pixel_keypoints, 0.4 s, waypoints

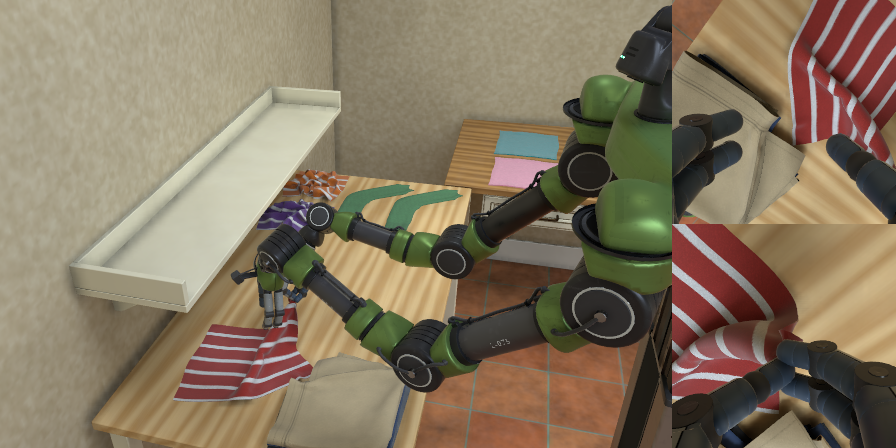R -112 191 1701, -11 83 54, 78 -27 57, 0, tips 0 -2 141, 12 4 143, -12 3 143. L -154 197 1438, -11 84 54, -32 -54 78, 55, tips 0 37 146, 12 -35 147, -12 -35 147. Base. Camera 1182, -2 -86 -51

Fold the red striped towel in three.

R462572513454627511462622514t500514492i500488494m500489495 L436590515429637512436667516t500499500i500500500m500500500 B500500500
